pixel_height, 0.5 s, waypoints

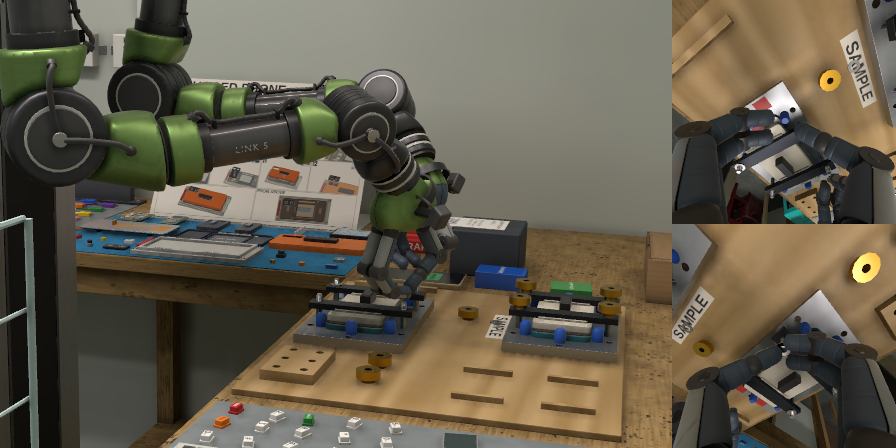R 94 349 1299, 4 100 3, -80 5 -60, 2, tips 0 -10 129, 12 8 130, -12 8 130. L 120 345 1420, 3 100 -4, 60 -5 -80, 20, tips 0 19 129, 12 -18 130, -12 -18 131. Base. Camera 411, 1 20 98, 100 -3 0

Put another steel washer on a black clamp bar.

R404295062500500500498t500505497i500497498m500497498 L576268068500500500501t500501500i500501500m500500500 B500500500
